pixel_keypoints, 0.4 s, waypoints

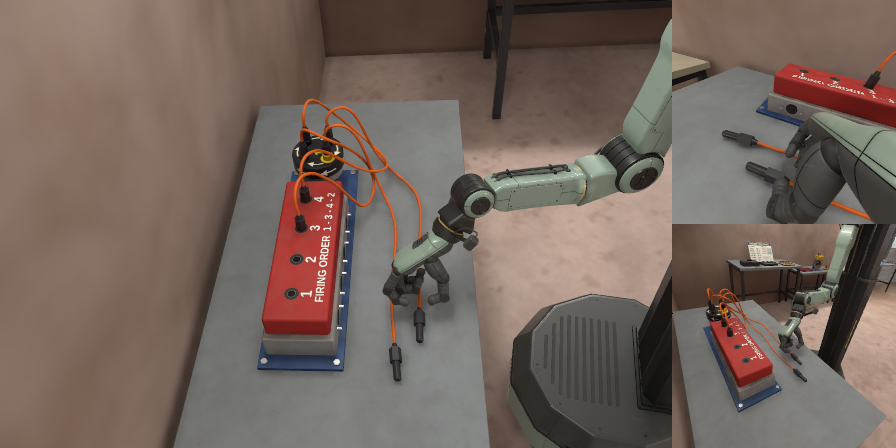R 175 171 1332, 13 92 37, -98 7 17, 21, tips 22 28 129, 22 85 130, 8 52 89, -13 48 80. Camera 1969, -9 -68 -73

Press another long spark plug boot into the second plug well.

R577562517593636516570637517t500500501i500500501m500500500r500500500
